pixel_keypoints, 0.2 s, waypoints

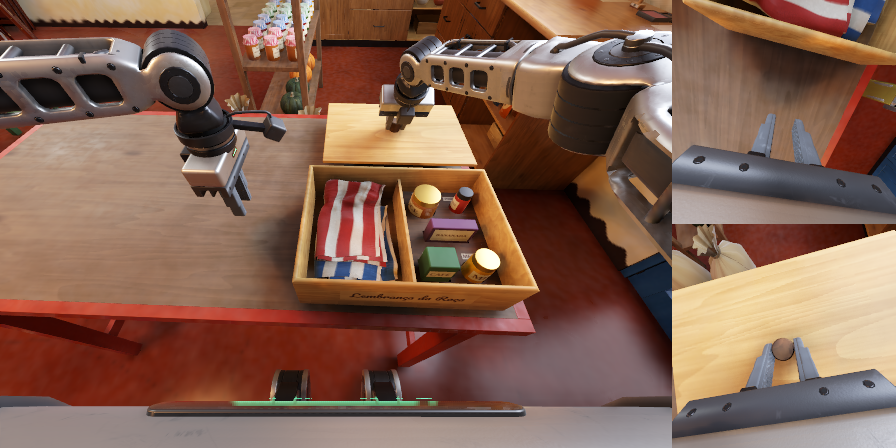R 156 -260 647, 1 13 99, 100 3 -2, 27. L -165 -39 431, 0 58 81, -4 81 -58, 25. Base. Head 0 54. Camera 1250, 0 -58 -81

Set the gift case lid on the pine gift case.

R574292457552340465567340465 L377378500 B500500500 E500499
